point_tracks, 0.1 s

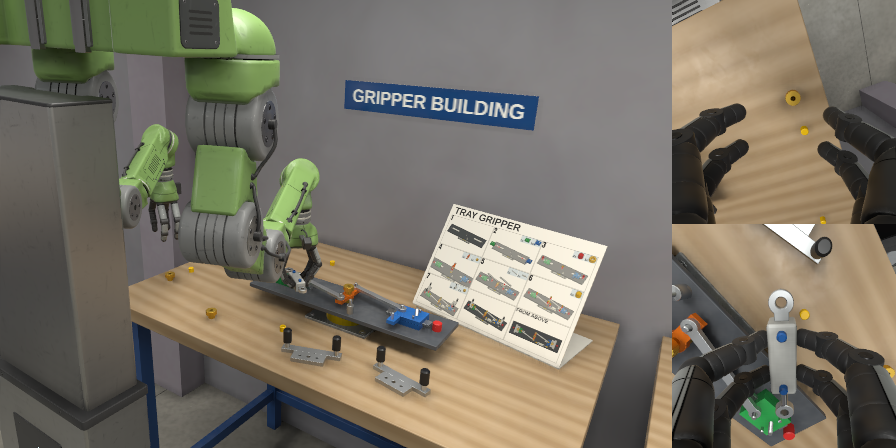R -96 134 1319, -5 95 32, -94 7 -34, 18, tips 18 -18 146, 18 16 146, -18 16 146, -18 -18 146. L -480 19 1526, -4 95 32, -56 -29 78, 66, tips 18 41 147, 18 -41 147, -18 -41 147, -18 41 147. Base. Camera 1534, 4 -95 -32
0: (296.8, 231.7, 1.280)
1: (303.0, 277.3, 1.325)
2: (287.9, 278.9, 1.312)
3: (0.018, -0.018, 0.146)
4: (0.018, 0.016, 0.146)
5: (-0.018, 0.016, 0.146)
6: (-0.018, -0.018, 0.146)
10: (162.0, 188.6, 1.487)
11: (160.0, 225.4, 1.559)
12: (169.5, 234.5, 1.492)
13: (0.018, 0.041, 0.147)
14: (0.018, -0.041, 0.147)
15: (-0.018, -0.041, 0.147)
16: (-0.018, 0.041, 0.147)
base: (0.000, 0.000, 0.000)

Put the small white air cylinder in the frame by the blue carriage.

0: (304.8, 232.5, 1.275)
1: (308.6, 279.2, 1.314)
2: (298.8, 279.1, 1.313)
3: (0.018, -0.003, 0.139)
4: (0.018, -0.004, 0.136)
5: (-0.018, -0.007, 0.136)
6: (-0.018, 0.004, 0.136)
10: (162.0, 188.6, 1.487)
11: (160.0, 225.3, 1.559)
12: (169.5, 234.5, 1.492)
14: (0.018, -0.042, 0.147)
15: (-0.018, -0.042, 0.147)
